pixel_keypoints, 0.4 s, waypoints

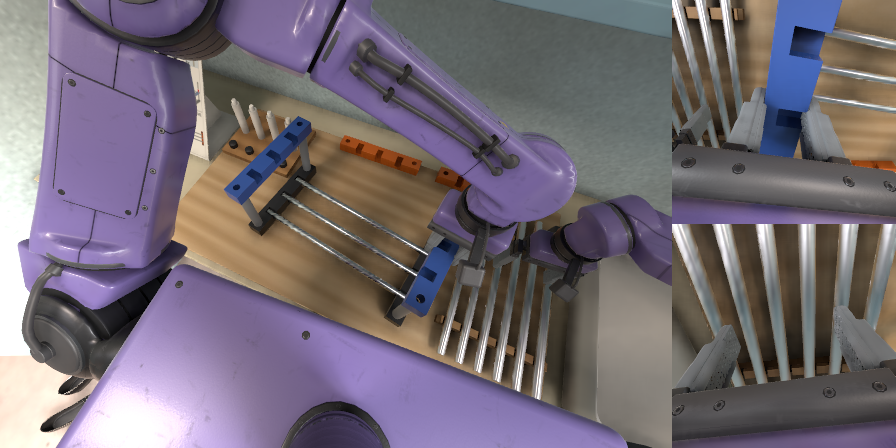R 402 95 565, 0 44 90, -94 -31 15, 94. L 187 44 455, 0 44 90, -83 -50 24, 36. Base. Head 20 64. Camera 634, 0 -44 -90

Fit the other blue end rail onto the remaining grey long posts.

R729535500 L636493525593530516617550522 B500500500
